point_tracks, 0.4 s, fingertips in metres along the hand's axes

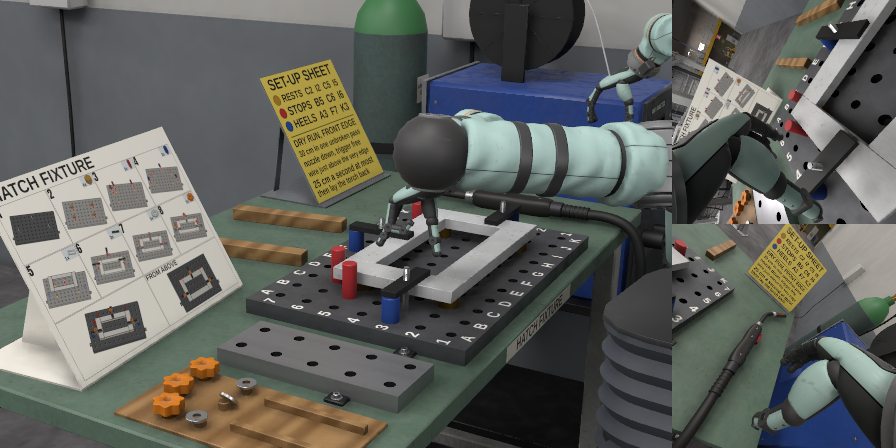R 543 -206 2005, 0 95 32, -74 -21 64, 64, tips 13 1 104, 18 78 105, 3 77 105. L 108 32 1543, -11 98 14, 86 16 -48, 59, tips 13 11 103, 13 -85 105, 5 -36 64. Base. Camera 623, 0 -95 -32
0: (614.1, 58.7, 1.967)
1: (628.4, 122.4, 1.979)
2: (589.7, 116.2, 2.032)
3 thumb: (0.013, 0.001, 0.104)
4 index: (0.018, 0.078, 0.105)
5 middle: (0.003, 0.077, 0.105)
10: (415.2, 165.9, 1.526)
11: (429.2, 248.4, 1.524)
12: (383.1, 239.5, 1.562)
13 thumb: (0.013, 0.011, 0.103)
14 index: (0.013, -0.085, 0.105)
15 middle: (0.005, -0.036, 0.064)
base: (0.000, 0.000, 0.000)

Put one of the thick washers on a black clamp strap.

0: (614.1, 58.8, 1.968)
1: (628.4, 122.4, 1.979)
2: (589.7, 116.2, 2.032)
3 thumb: (0.013, 0.000, 0.104)
10: (407.8, 167.2, 1.514)
11: (416.8, 249.1, 1.518)
12: (381.4, 242.6, 1.545)
13 thumb: (0.013, -0.005, 0.104)
14 index: (0.012, -0.074, 0.105)
15 middle: (0.005, -0.037, 0.063)
